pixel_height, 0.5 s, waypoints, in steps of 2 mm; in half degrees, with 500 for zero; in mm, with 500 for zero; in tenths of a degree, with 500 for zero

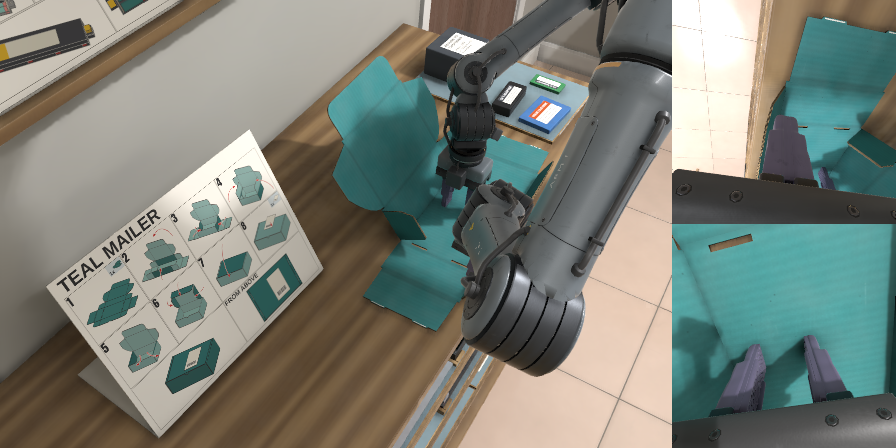R 238 1007 1026, 0 100 0, 83 0 -56, 40. L 228 924 783, -3 96 28, -84 -17 51, 0. Base. Camera 1872, -1 72 69, 100 1 0

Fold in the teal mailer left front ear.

R458205430500500500501 L483299440503498506501 B500500500
